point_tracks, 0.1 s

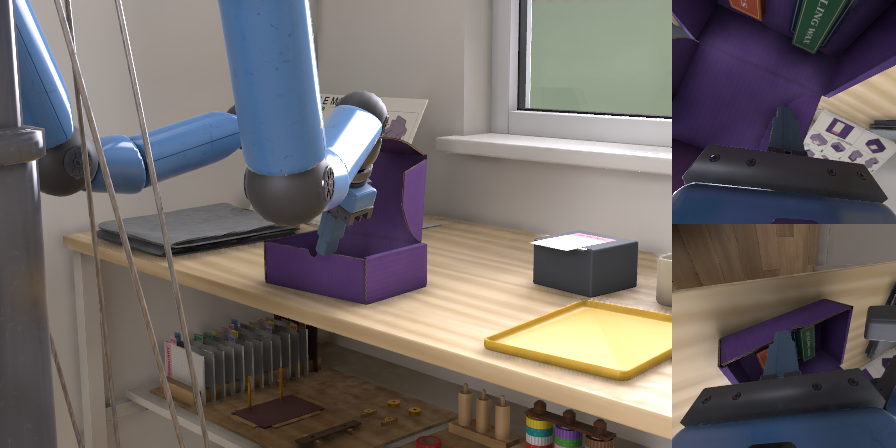R -13 32 1553, -22 82 54, -68 -52 52, 0. L 8 -45 1691, 64 48 60, -72 12 68, 0. Base. Camera 1166, -1 -98 -18
0: (343.7, 177.9, 1.488)
1: (330.8, 247.4, 1.548)
2: (322.0, 240.4, 1.558)
10: (291.8, 159.1, 1.619)
11: (335.6, 197.0, 1.698)
12: (344.4, 195.3, 1.684)
base: (0.000, 0.000, 0.000)

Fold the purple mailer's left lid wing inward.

0: (343.3, 184.0, 1.491)
1: (330.5, 253.7, 1.549)
2: (321.7, 246.8, 1.559)
10: (289.1, 160.1, 1.612)
11: (333.4, 198.2, 1.691)
12: (342.1, 196.5, 1.678)
